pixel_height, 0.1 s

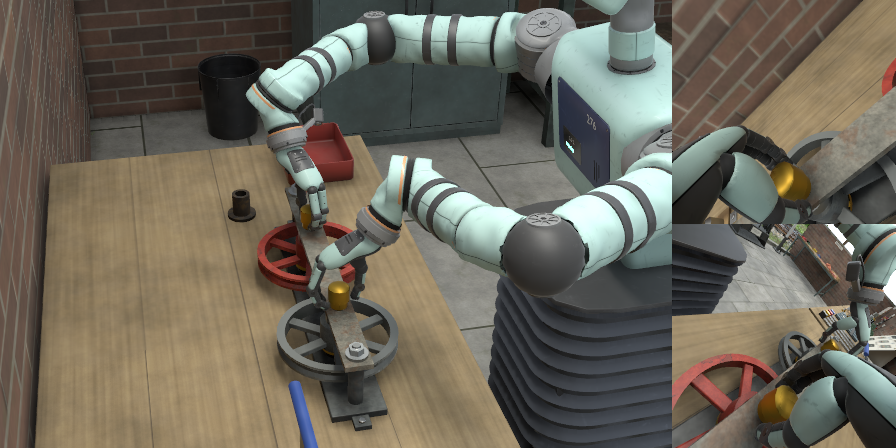R -40 857 1378, 0 100 0, 46 0 -89, 36, tips 13 15 105, 18 63 105, 4 63 105. L 7 857 1162, 1 100 2, 95 -1 31, 35, tips 12 -15 104, 18 -63 105, 4 -63 106. Base. Camera 970, 0 53 85, 100 0 0

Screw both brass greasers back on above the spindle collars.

R309215114500447500499t500499500i500500500m500500500 L337295113499446500500t500500500i500500500m500499500 B500500500
